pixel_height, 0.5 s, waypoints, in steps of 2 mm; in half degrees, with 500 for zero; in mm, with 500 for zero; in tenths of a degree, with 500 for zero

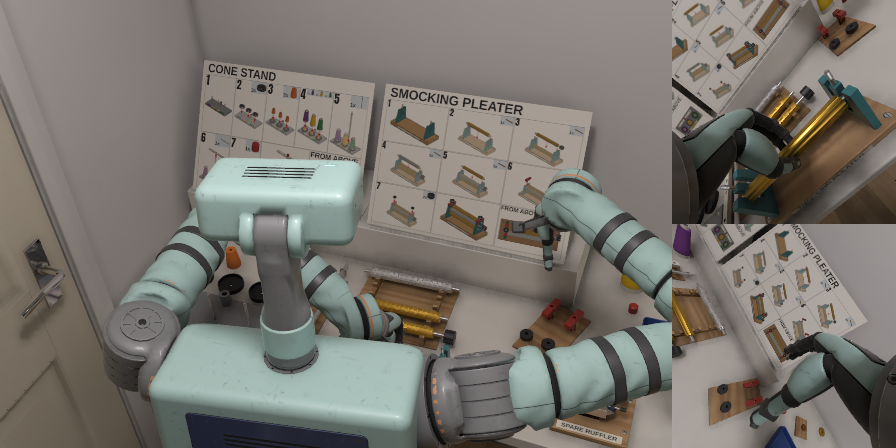R 278 932 1054, 0 100 0, 4 0 100, 81, tips 13 -10 103, 18 89 104, 3 90 105. L 1 1124 1006, -1 100 1, -41 0 -91, 16, tips 12 -25 104, 20 -53 105, 5 -53 105. Base. Camera 1998, -6 63 78, 100 9 0

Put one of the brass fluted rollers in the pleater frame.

R543245533t500500500i500500500m500500500 L390359425500500500485t501485495i499507498m500508497 B500500500
